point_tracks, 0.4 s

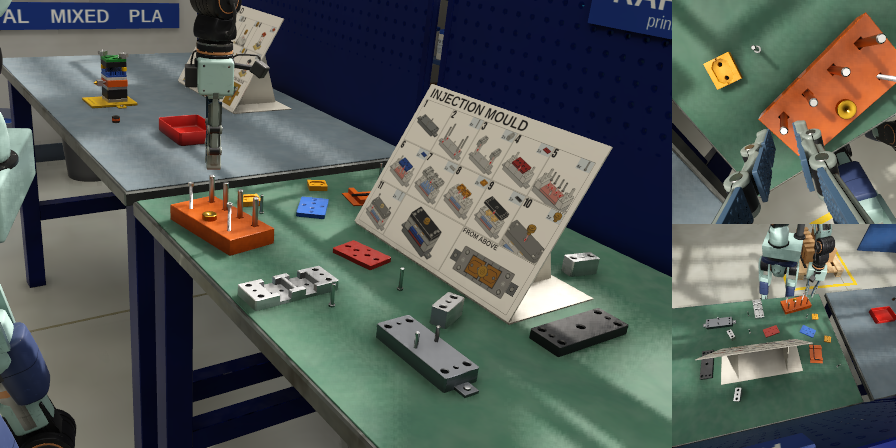R -226 -126 1360, -8 92 38, 22 39 -89, 23. Base. Camera 548, 8 -92 -39
0: (213.1, 89.9, 1.314)
1: (211.3, 150.8, 1.379)
2: (213.0, 158.0, 1.340)
base: (0.000, 0.000, 0.000)

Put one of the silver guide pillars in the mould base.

0: (212.6, 106.6, 1.324)
1: (210.9, 166.1, 1.390)
2: (212.5, 173.7, 1.352)
